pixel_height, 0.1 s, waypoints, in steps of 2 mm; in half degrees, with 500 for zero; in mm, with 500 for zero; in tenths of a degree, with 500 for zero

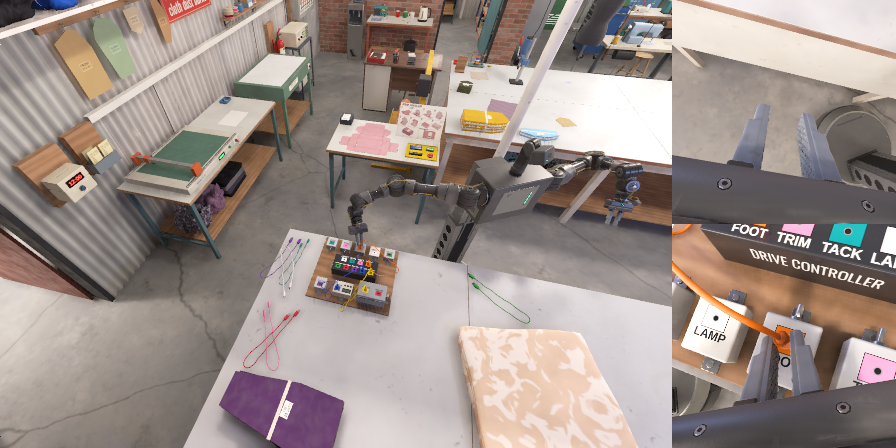R 133 1427 1090, 15 81 -57, -97 0 -25, 13. L 1507 1226 1075, -14 85 -51, -97 0 25, 27. Base. Camera 2391, -1 75 66, 100 1 0

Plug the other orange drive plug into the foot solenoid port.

R359244479500499501487 L610222583 B500500500
